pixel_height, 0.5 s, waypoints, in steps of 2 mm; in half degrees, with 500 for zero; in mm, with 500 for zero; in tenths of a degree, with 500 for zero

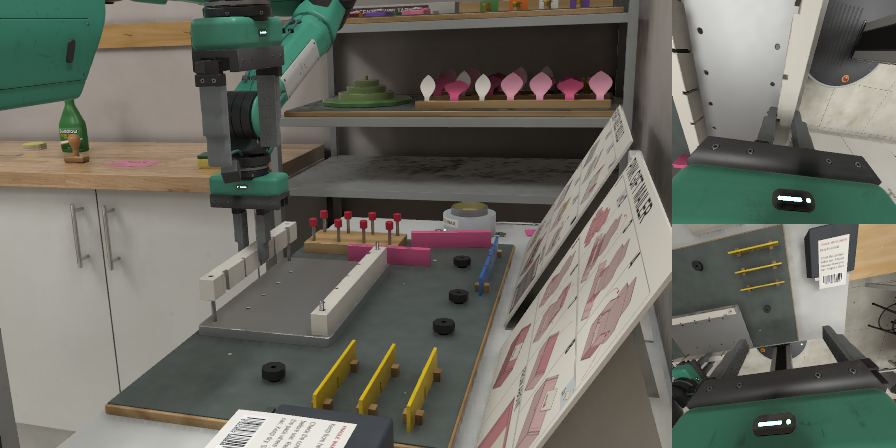R -93 107 739, 0 100 0, -31 0 -95, 110. L -138 325 1095, 0 100 0, -95 0 31, 22. Base. Camera 1231, -1 25 97, 100 4 0

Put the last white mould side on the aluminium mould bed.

R246143562 L254273435500500500478 B500500500
